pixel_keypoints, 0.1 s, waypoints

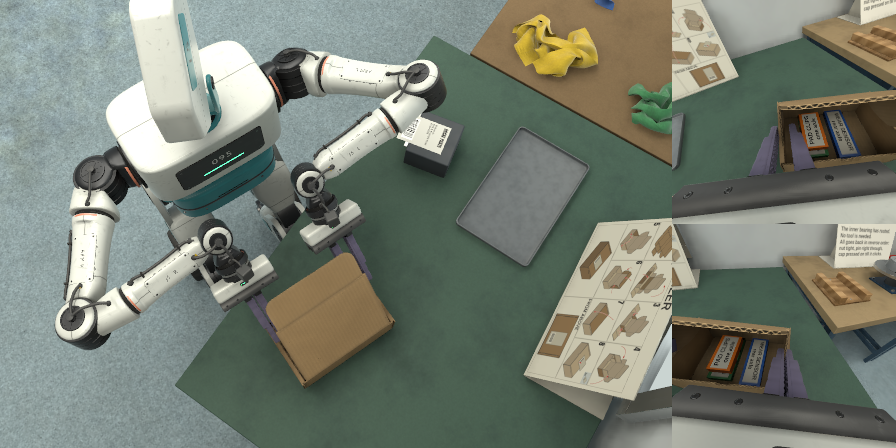R -125 233 1421, 44 81 40, -84 53 -15, 2. L 54 118 1463, 43 80 42, -81 55 -21, 20. Base. Camera 2346, -1 -33 -94

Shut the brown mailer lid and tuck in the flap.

R414600500447658502435668502 L496503494512577494527561494
